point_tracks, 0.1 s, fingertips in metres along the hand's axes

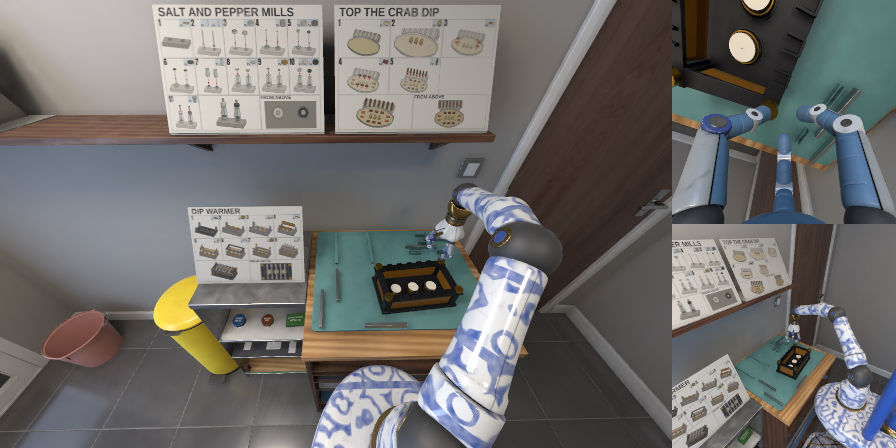R 389 102 837, 0 75 66, 3 -66 75, 34, tips 0 -25 146, 22 12 146, -21 13 146. Base. Camera 754, 0 -76 -65
0: (450.3, 226.6, 0.757)
1: (441.6, 255.9, 0.816)
2: (437.0, 245.0, 0.857)
3 thumb: (0.000, -0.025, 0.146)
4 index: (0.022, 0.012, 0.146)
5 middle: (-0.021, 0.013, 0.146)
base: (0.000, 0.000, 0.000)

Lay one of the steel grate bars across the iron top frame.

0: (449.1, 225.7, 0.763)
1: (439.3, 254.6, 0.823)
2: (437.2, 243.8, 0.863)
3 thumb: (0.000, -0.026, 0.146)
4 index: (0.022, 0.013, 0.147)
5 middle: (-0.022, 0.013, 0.146)
